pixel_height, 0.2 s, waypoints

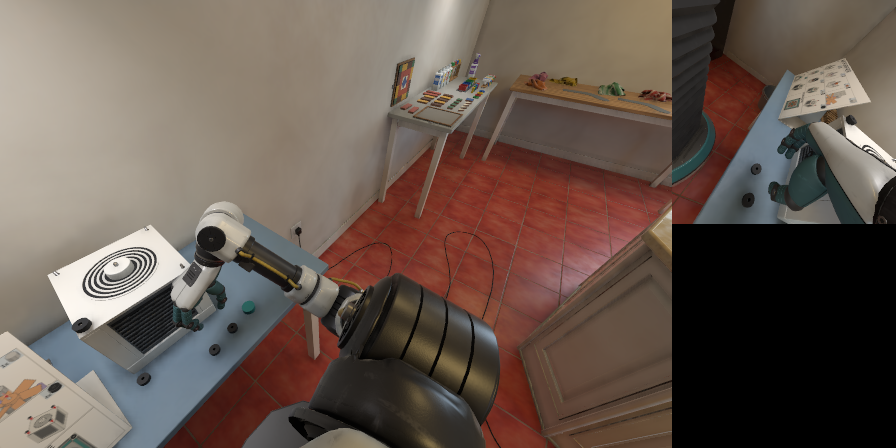R -268 545 284, 0 100 -1, -64 0 -77, 41, tips 15 18 124, 24 75 125, 7 75 125, -10 40 66, -21 39 60. Base. Head -64 42. Camera 702, 2 68 73, 100 -3 0

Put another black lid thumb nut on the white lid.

R205327114501510500501t500499500i500501500m500500500r500500500l500501500 B500500500 E501500
